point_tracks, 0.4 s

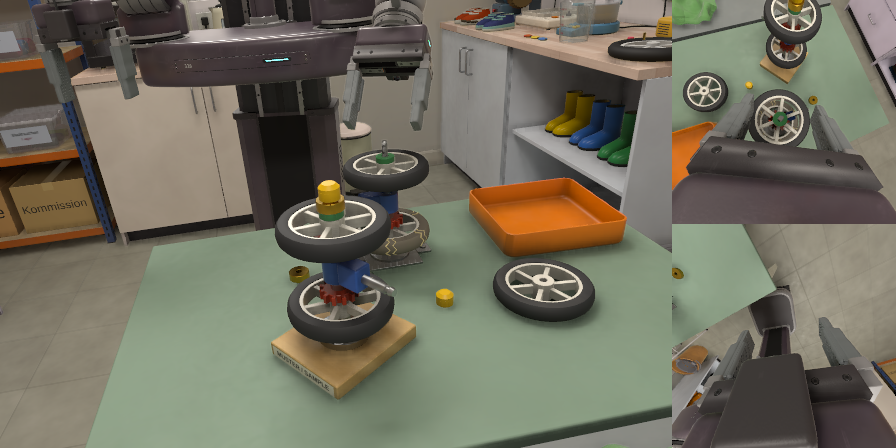R -354 -197 755, 9 89 45, -99 2 16, 94. L 62 -140 673, -16 97 -19, -93 -8 35, 80. Camera 394, -9 -89 -45
0: (70.5, 2.6, 0.701)
1: (132.0, 88.0, 0.747)
2: (61.7, 92.4, 0.764)
10: (394.1, 35.4, 0.696)
11: (346.0, 116.5, 0.690)
12: (419.1, 117.2, 0.655)

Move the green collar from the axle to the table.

0: (70.6, 2.7, 0.702)
1: (132.0, 88.1, 0.747)
2: (61.7, 92.5, 0.765)
10: (394.4, 39.8, 0.699)
11: (346.5, 120.6, 0.693)
12: (419.3, 121.5, 0.658)
